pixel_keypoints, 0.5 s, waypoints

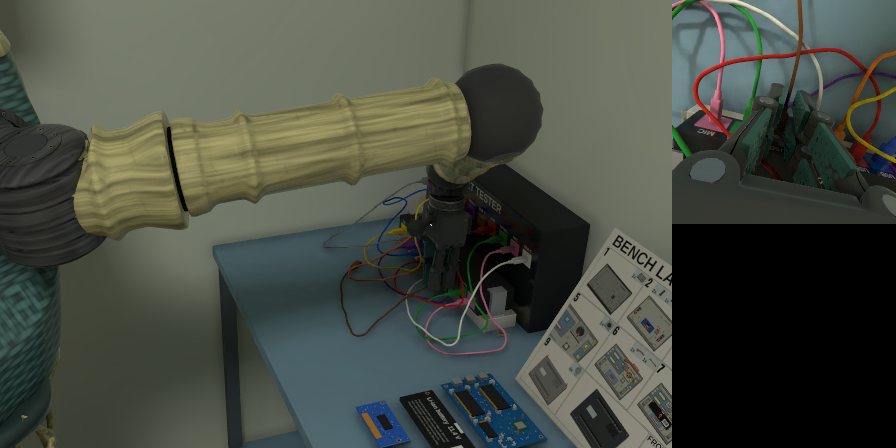R 194 102 1575, -4 90 44, -35 -42 84, 12. Base. Camera 862, 2 -89 -45

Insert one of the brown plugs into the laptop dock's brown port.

R610493502608582505602574499 B500500500
